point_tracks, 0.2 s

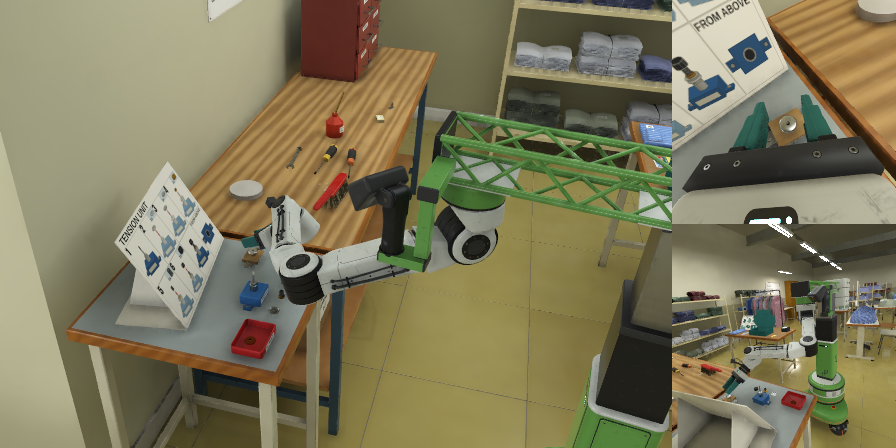R -245 43 1950, -69 16 71, 60 -42 68, 46. Base. Camera 1171, 3 -84 -54
0: (277.3, 231.3, 1.866)
1: (243.9, 242.6, 1.928)
2: (259.2, 232.8, 1.973)
base: (0.000, 0.000, 0.000)

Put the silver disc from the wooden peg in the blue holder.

0: (277.4, 236.1, 1.872)
1: (245.1, 246.5, 1.938)
2: (258.8, 237.7, 1.978)
